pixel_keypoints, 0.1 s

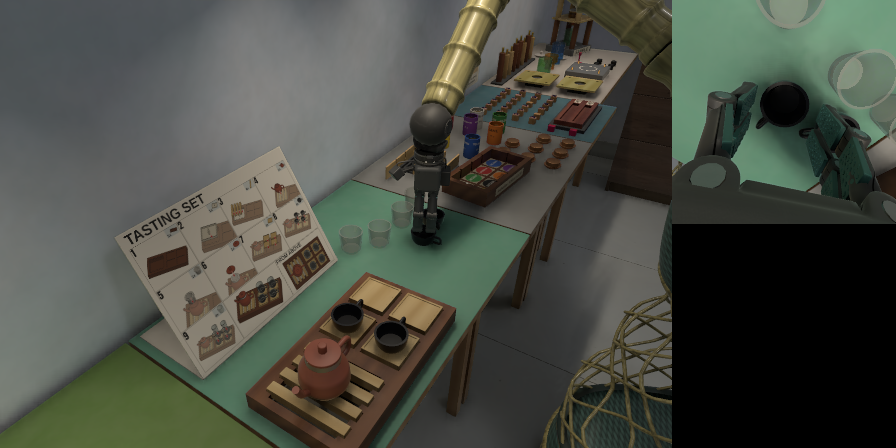R 209 -17 1162, 5 83 56, 18 -56 81, 65. Camera 1460, -4 -83 -56

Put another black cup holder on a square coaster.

R590425505587508505588478505
